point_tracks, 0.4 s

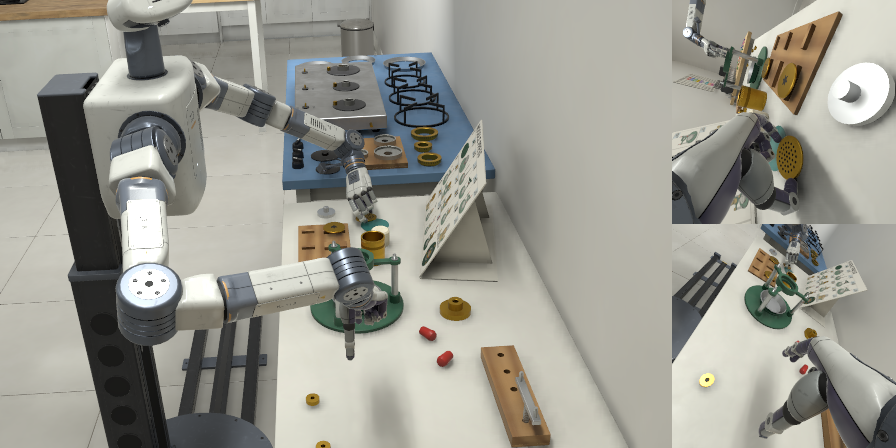R 39 207 1482, 4 89 46, 24 -46 86, 96, tips 15 -9 124, 24 103 125, 6 103 125, -10 40 66, -21 39 59. L 92 -19 2264, 47 85 24, 22 -38 90, 36, tips 14 -12 112, 15 -83 114, 6 -44 74, -10 -40 66, -21 -39 59. Base. Camera 1047, -4 -88 -47
0: (353.8, 279.2, 1.426)
1: (348.9, 352.5, 1.432)
2: (362.3, 316.6, 1.531)
3: (0.015, -0.009, 0.124)
4: (0.024, 0.103, 0.125)
5: (0.006, 0.103, 0.125)
6: (-0.010, 0.040, 0.066)
7: (-0.021, 0.039, 0.059)
10: (347.8, 180.0, 2.235)
11: (369.1, 212.7, 2.289)
12: (365.4, 220.0, 2.238)
13: (0.014, -0.012, 0.112)
14: (0.015, -0.083, 0.114)
15: (0.006, -0.044, 0.074)
16: (-0.010, -0.040, 0.066)
17: (-0.021, -0.039, 0.059)
base: (0.000, 0.000, 0.000)

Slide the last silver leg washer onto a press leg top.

0: (354.1, 279.3, 1.426)
1: (349.2, 352.6, 1.432)
2: (362.6, 316.7, 1.532)
3: (0.015, -0.010, 0.124)
10: (348.0, 180.8, 2.236)
11: (369.0, 213.9, 2.287)
12: (365.6, 220.4, 2.242)
13: (0.016, -0.017, 0.109)
14: (0.015, -0.079, 0.112)
16: (-0.010, -0.040, 0.065)
